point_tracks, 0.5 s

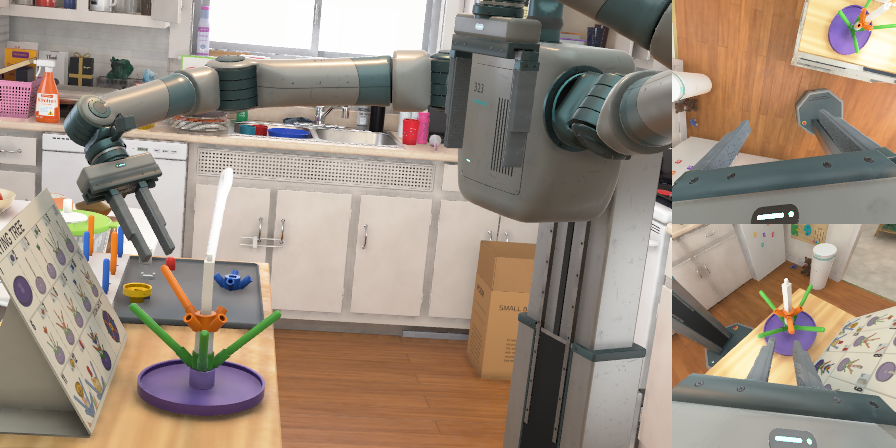R -294 41 1687, 48 84 -26, -76 25 -59, 32. L 187 -98 1323, -9 97 22, -42 -23 88, 128. Camera 1519, 9 -97 -22
0: (123.8, 187.4, 1.719)
1: (168.9, 244.0, 1.702)
2: (141.1, 252.5, 1.671)
10: (492.1, 52.4, 1.296)
11: (451.2, 137.4, 1.388)
12: (513.9, 157.1, 1.258)

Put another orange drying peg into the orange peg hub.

0: (111.7, 173.3, 1.837)
1: (150.4, 230.6, 1.838)
2: (126.5, 236.9, 1.801)
10: (491.7, 51.6, 1.298)
11: (450.8, 136.8, 1.389)
12: (513.5, 156.2, 1.259)
